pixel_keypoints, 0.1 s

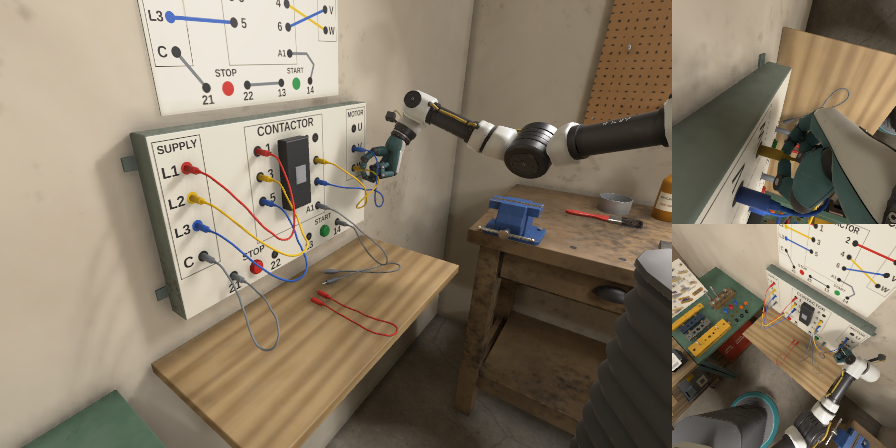R 68 -145 1010, -88 40 -25, 22 81 54, 0, tips 16 37 105, 19 55 107, 7 43 66, -10 40 59, -21 40 53. Base. Camera 549, -2 -91 -41

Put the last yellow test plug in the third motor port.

R556397504520415504521425504t503510495i502489494m500500497r500501498l500501498 B500500500
